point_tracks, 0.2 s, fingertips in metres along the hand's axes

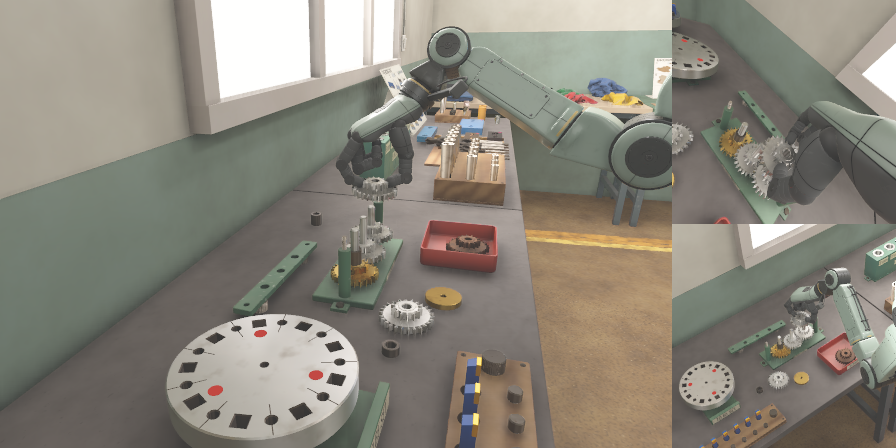R 69 -64 847, -2 96 29, -100 0 -8, 22, tips 22 28 129, 22 84 131, 8 54 76, -13 51 67. Base. Camera 395, -1 -93 -37
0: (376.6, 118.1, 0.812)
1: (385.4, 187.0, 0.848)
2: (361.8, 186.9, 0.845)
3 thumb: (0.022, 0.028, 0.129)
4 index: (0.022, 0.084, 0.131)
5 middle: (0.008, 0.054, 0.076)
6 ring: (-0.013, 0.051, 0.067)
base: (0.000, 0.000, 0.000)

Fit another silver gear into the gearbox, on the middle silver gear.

0: (367.1, 124.1, 0.787)
1: (371.9, 194.9, 0.821)
2: (356.3, 194.9, 0.819)
3 thumb: (0.024, 0.048, 0.122)
4 index: (0.026, 0.065, 0.122)
6 ring: (-0.013, 0.051, 0.068)
